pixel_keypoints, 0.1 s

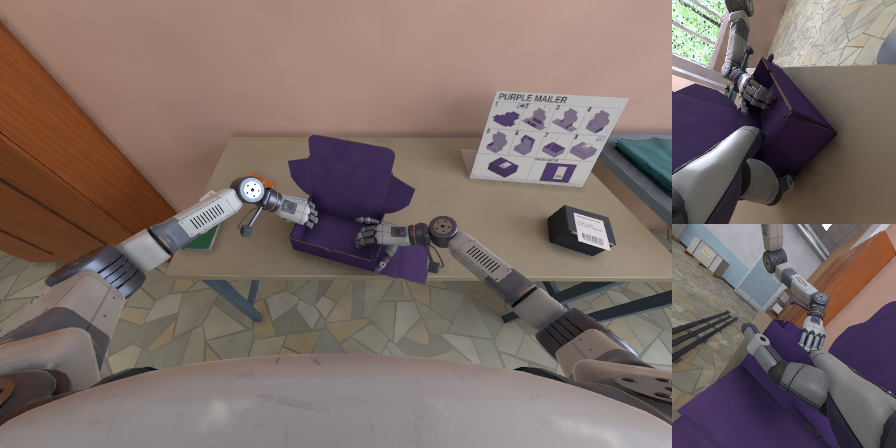R 105 79 715, -48 42 77, -87 -36 -35, 10, tips 108 60 59, 21 85 125, 7 84 123, -13 77 121, -44 122 84. L -106 -4 743, 14 24 96, -96 -22 19, 7, tips 16 -39 123, 21 -62 124, 5 -60 124, -12 -60 121, -27 -61 109. Base. Head 0 54. Camera 1402, 0 -58 -81

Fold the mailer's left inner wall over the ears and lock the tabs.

R556517514534540509529538514i500497500m501490501r500500500l504500501 L456486500466494501471496504t498494498i500502500m500502499r500501499l500499500 B500500500 E499500
